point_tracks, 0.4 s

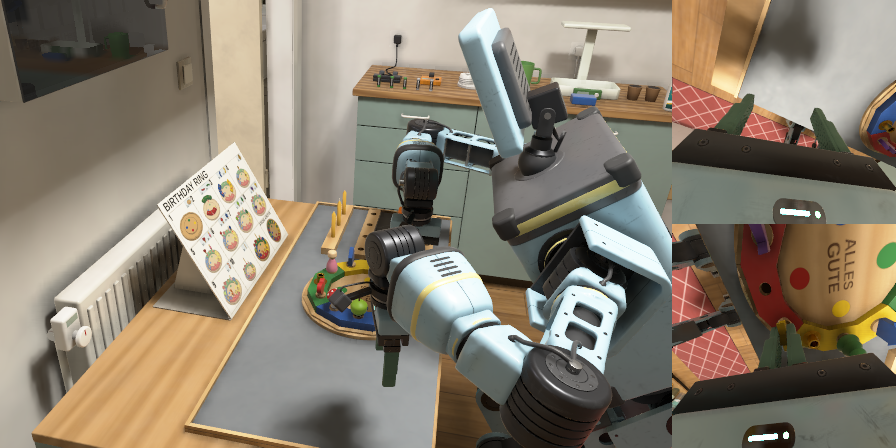R 176 98 1353, -4 90 44, -98 -13 17, 9. L 82 226 958, -3 90 44, -5 -45 89, 80. Base. Camera 781, 3 -89 -45
0: (415.4, 218.7, 1.300)
1: (416.6, 265.7, 1.351)
2: (404.2, 264.0, 1.356)
10: (389.5, 298.9, 0.905)
11: (380.6, 340.7, 1.003)
12: (388.5, 380.3, 0.914)
base: (0.000, 0.000, 0.000)

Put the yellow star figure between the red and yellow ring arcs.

0: (414.7, 225.0, 1.307)
1: (414.1, 271.3, 1.359)
2: (405.5, 270.1, 1.362)
